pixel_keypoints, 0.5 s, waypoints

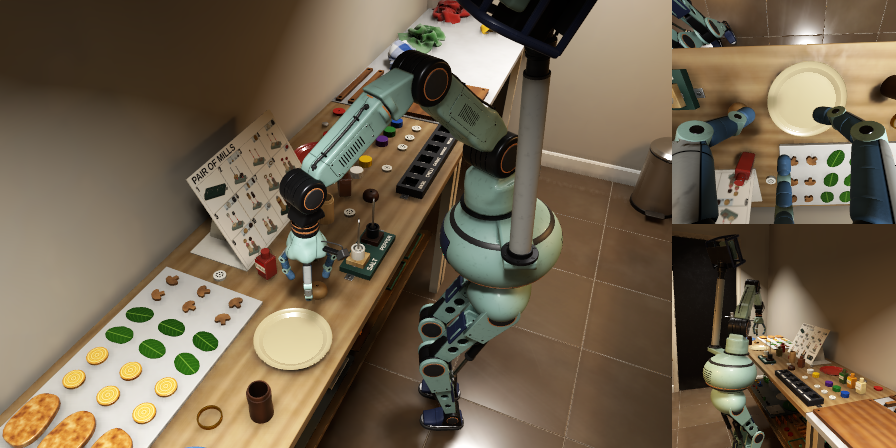R -63 130 1316, 1 78 62, -84 34 -42, 74, tips 0 -45 147, 39 22 147, -39 22 147. Base. Camera 1088, -1 -78 -63

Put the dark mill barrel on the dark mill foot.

R469523500490570501453596499t500500500i500500500m500500500 B510586484
